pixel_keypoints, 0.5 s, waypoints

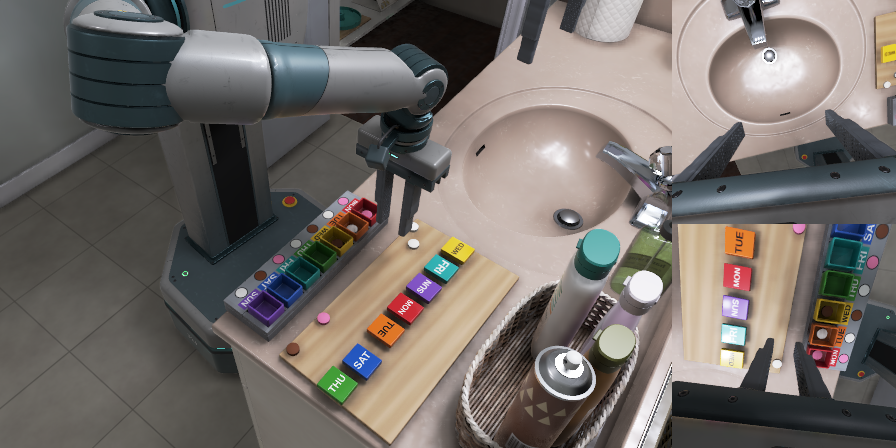R 93 -6 883, -1 67 74, -78 -47 42, 32. L 358 -312 934, 0 67 74, -70 53 -48, 128. Camera 726, 0 -67 -74

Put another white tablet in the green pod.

R588426527592518524566496524 L730127500686247500731198500
